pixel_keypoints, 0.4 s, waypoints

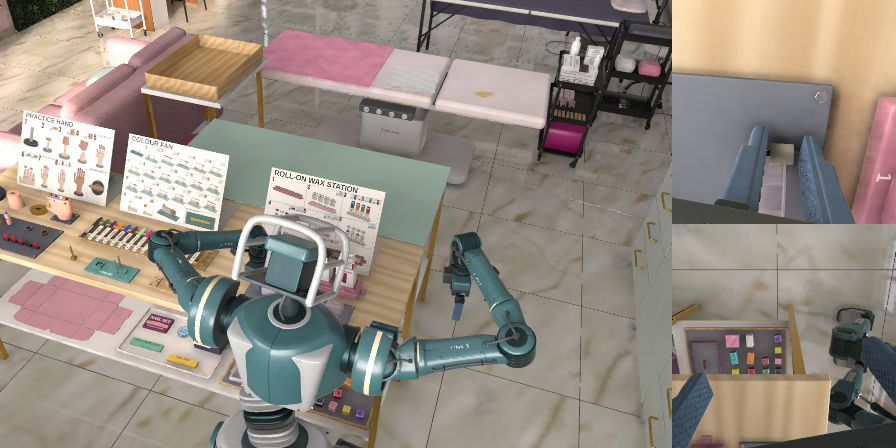R 336 216 1692, -2 78 63, -9 62 -78, 110. L -255 204 2029, -4 78 63, 46 -55 70, 23. Base. Camera 1466, 4 -77 -63

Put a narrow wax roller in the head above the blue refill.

R623566500 L422527478426563478421573481 B500500500
